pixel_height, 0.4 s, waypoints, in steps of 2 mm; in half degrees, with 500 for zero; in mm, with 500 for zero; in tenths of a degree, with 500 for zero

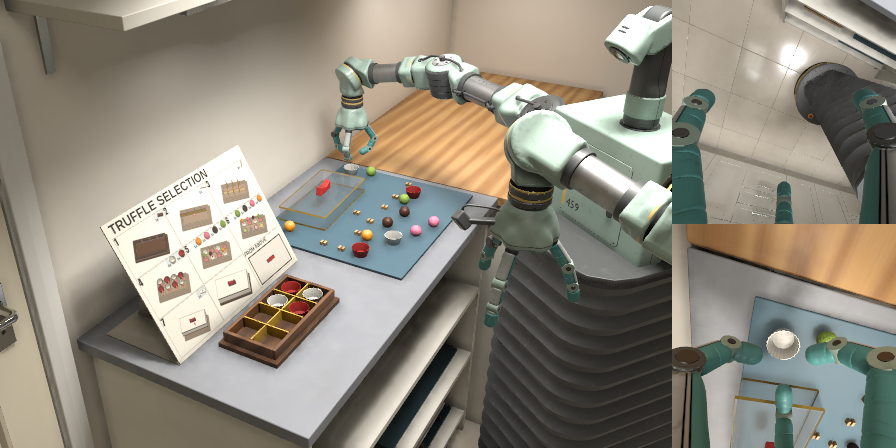R 43 871 1896, 0 100 0, 72 0 -70, 46, tips 0 -31 133, 27 15 132, -27 15 133. L 265 628 891, 0 100 0, -40 0 92, 142, tips 0 82 147, 71 -41 147, -71 -41 147. Base. Camera 1786, 0 50 87, 100 0 0

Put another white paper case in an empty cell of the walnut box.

R350167438500490501501t500500500i500500500m499500500 L515289579500500500500 B500500500
